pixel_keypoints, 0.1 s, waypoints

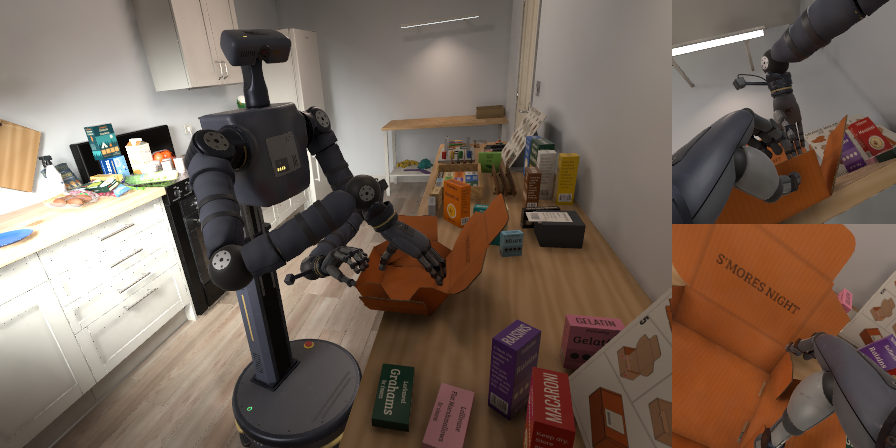R 170 107 837, 5 87 49, 95 11 -29, 96, tips 15 -18 120, 21 109 123, 4 113 122, -13 113 118, -28 110 98. L 52 132 932, 65 43 -63, -9 86 50, 31, tips 15 -23 124, 21 -70 125, 4 -70 125, -13 -71 122, -28 -73 109. Base. Camera 1401, -10 -92 -38

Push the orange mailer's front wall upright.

R576501498548562500599575496t500501500i500504498m500500500r500499500l500499501 L490541501518590503521562498t500500500i500500500m500500500r500500500l500500500 B500500500
